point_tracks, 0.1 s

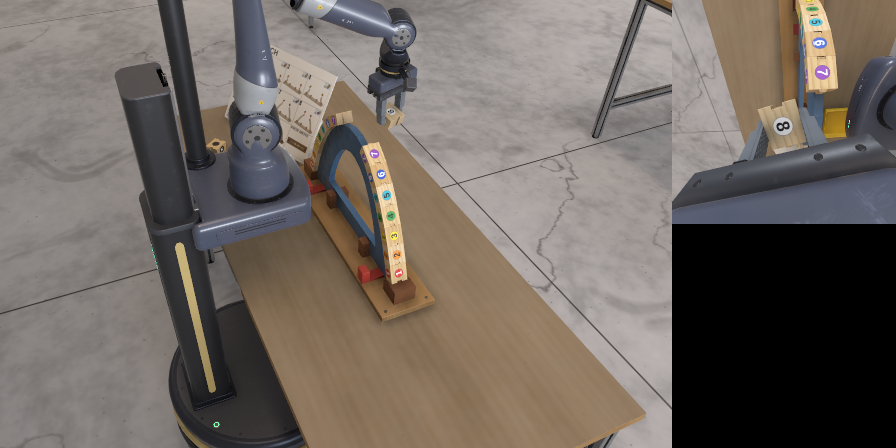R 128 -262 1445, -1 69 72, -79 43 -43, 43. Base. Camera 1170, 1 -74 -67
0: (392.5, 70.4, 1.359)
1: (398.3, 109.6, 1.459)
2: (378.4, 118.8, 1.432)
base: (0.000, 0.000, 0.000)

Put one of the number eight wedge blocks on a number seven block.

0: (374.7, 68.2, 1.349)
1: (379.6, 108.1, 1.448)
2: (360.4, 114.1, 1.429)
